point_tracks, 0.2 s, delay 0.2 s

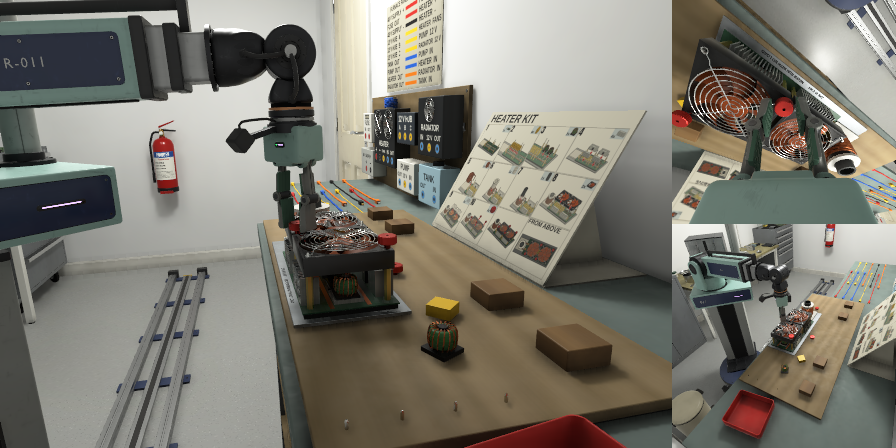R -58 -7 668, 3 97 24, -77 -13 62, 31. Base. Camera 276, -3 -97 -24
0: (291.7, 135.1, 0.640)
1: (308.6, 220.0, 0.653)
2: (283.9, 215.9, 0.684)
base: (0.000, 0.000, 0.000)

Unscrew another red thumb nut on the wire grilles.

0: (291.2, 135.2, 0.640)
1: (306.9, 219.1, 0.659)
2: (285.4, 216.9, 0.678)
